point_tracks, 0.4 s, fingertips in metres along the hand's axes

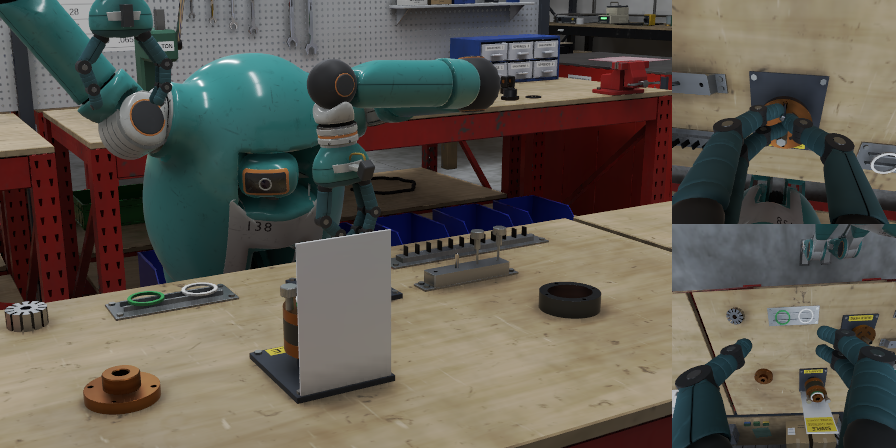R -307 -187 1315, 2 97 25, 89 -13 43, 72, tips 0 -45 146, 12 44 146, -12 44 146. L 20 23 1351, 11 96 26, -89 21 -41, 0, tips 0 6 144, 12 -8 146, -12 -3 144. Base. Camera 1320, -2 -97 -26
0: (119.4, 11.8, 1.284)
1: (94.4, 97.9, 1.295)
2: (156.6, 93.6, 1.335)
3 thumb: (0.000, -0.045, 0.146)
4 index: (0.012, 0.044, 0.146)
5 middle: (-0.012, 0.044, 0.146)
10: (339.7, 160.7, 1.320)
11: (342.7, 239.9, 1.347)
12: (354.3, 237.0, 1.355)
13 thumb: (0.000, 0.006, 0.144)
14 index: (0.012, -0.008, 0.146)
15 middle: (-0.012, -0.003, 0.144)
base: (0.000, 0.000, 0.000)

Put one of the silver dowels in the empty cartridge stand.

0: (119.3, 11.8, 1.284)
1: (94.4, 97.9, 1.295)
2: (156.4, 93.6, 1.335)
4 index: (0.012, 0.044, 0.147)
5 middle: (-0.012, 0.044, 0.147)
10: (339.9, 164.3, 1.321)
11: (342.9, 243.4, 1.348)
12: (354.6, 240.4, 1.356)
13 thumb: (0.000, -0.001, 0.141)
14 index: (0.012, 0.002, 0.142)
15 middle: (-0.012, -0.001, 0.143)
